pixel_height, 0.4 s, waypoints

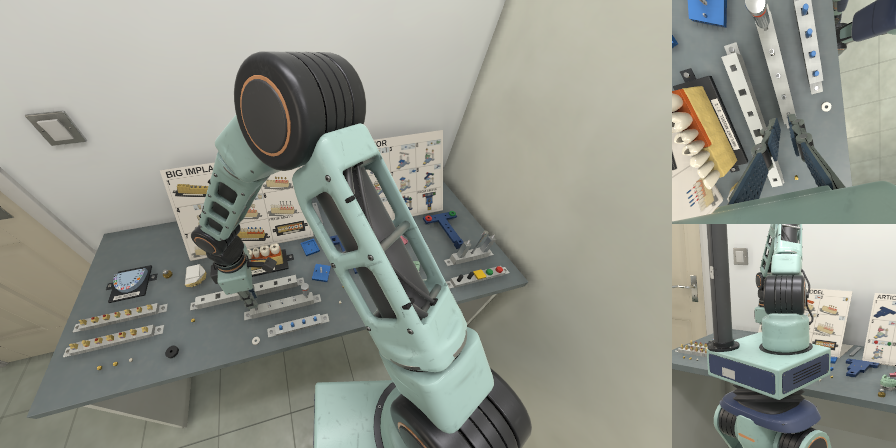R -230 667 330, 0 100 1, 26 1 -96, 17. Base. Camera 741, 0 74 67, 100 0 0

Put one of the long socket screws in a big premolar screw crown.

R250302068499500500500 B500500500
